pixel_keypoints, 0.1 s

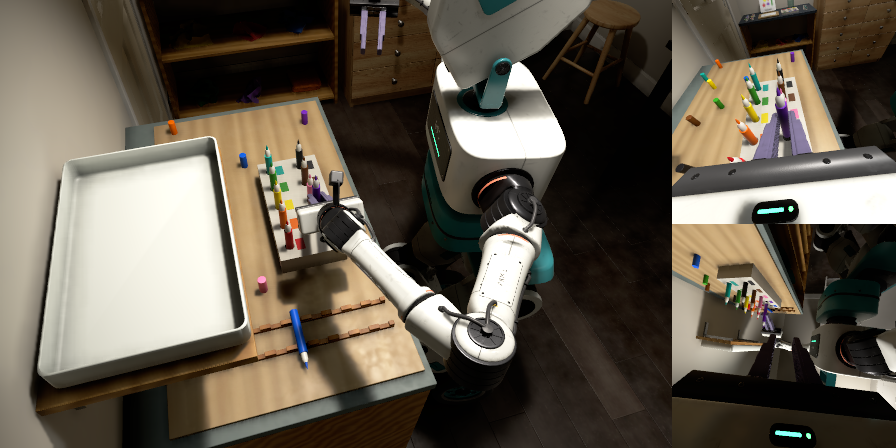R 91 -452 1229, -8 95 -30, 100 7 -5, 31. L -43 -57 1079, -22 -27 94, 96 -20 17, 17. Base. Camera 929, 0 -64 -77

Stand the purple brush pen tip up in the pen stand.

R537180500 L491484504484463502476466505
